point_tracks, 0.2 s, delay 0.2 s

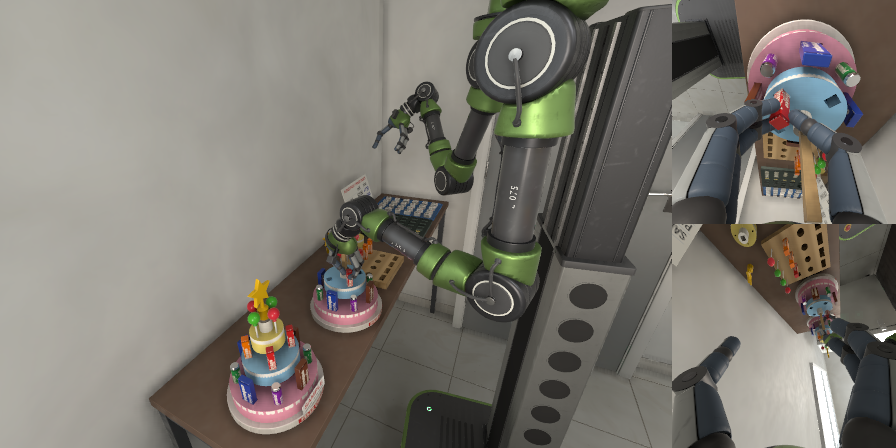R 196 -298 1209, -43 90 -2, 65 29 -70, 100, tips 0 -59 146, 12 58 147, -12 58 147. L 34 142 929, 18 80 57, -88 -13 46, 9, tips 0 13 145, 12 -13 146, -12 -13 146. Base. Camera 1514, -5 -90 -42
0: (399.1, 117.8, 1.211)
1: (374.4, 143.9, 1.251)
2: (398.1, 147.6, 1.167)
3: (0.000, -0.059, 0.146)
4: (0.012, 0.058, 0.147)
5: (-0.012, 0.058, 0.147)
10: (339.9, 239.5, 0.860)
11: (342.3, 269.8, 0.935)
12: (351.1, 271.8, 0.922)
13: (0.000, 0.013, 0.145)
14: (0.012, -0.013, 0.146)
15: (-0.012, -0.013, 0.146)
base: (0.000, 0.000, 0.000)

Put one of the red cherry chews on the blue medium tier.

3: (0.000, -0.060, 0.146)
10: (339.7, 238.7, 0.859)
11: (341.6, 269.0, 0.935)
12: (351.4, 271.2, 0.920)
13: (0.000, 0.016, 0.145)
14: (0.012, -0.016, 0.146)
15: (-0.012, -0.016, 0.147)
